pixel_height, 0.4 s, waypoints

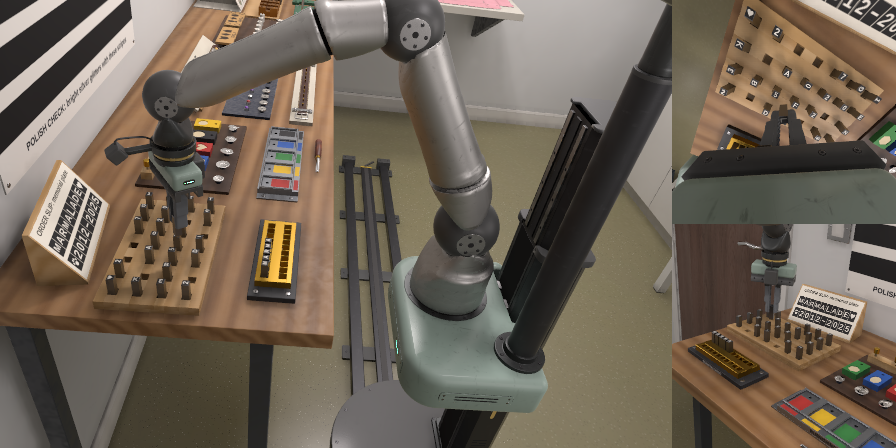R -207 584 746, -1 100 0, -58 0 81, 11. Base. Camera 687, 7 60 79, 99 -11 0

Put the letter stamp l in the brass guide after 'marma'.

R232214104501436500489 B500500500
